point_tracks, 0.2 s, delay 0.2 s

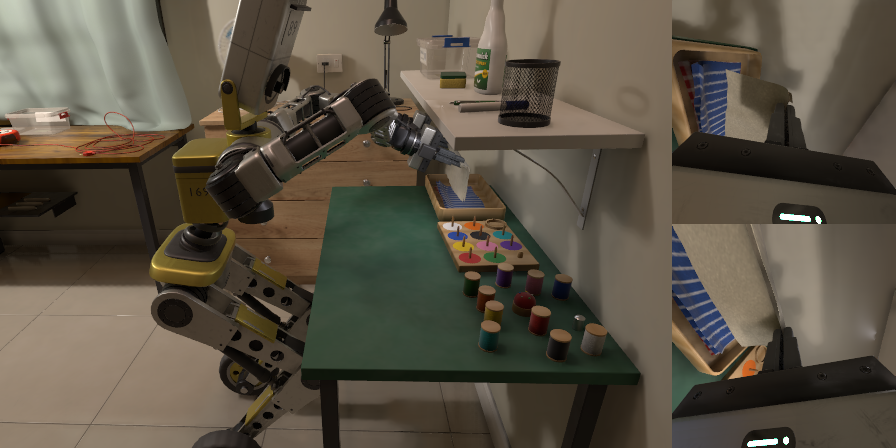R 321 -164 1142, 93 34 10, 35 -84 -41, 2. L 331 -244 1315, 93 34 10, 35 -84 -42, 2. Base. Camera 1212, -3 -91 -42
0: (415.4, 143.9, 1.131)
1: (455.5, 164.2, 1.147)
2: (459.5, 156.6, 1.138)
10: (408.2, 127.4, 1.302)
11: (446.4, 138.5, 1.310)
12: (443.1, 145.2, 1.319)
base: (0.000, 0.000, 0.000)

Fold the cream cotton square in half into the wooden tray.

0: (436.4, 147.0, 1.131)
1: (476.4, 166.7, 1.147)
2: (480.1, 159.9, 1.139)
10: (426.4, 129.9, 1.302)
11: (464.4, 141.3, 1.310)
12: (461.3, 147.4, 1.319)
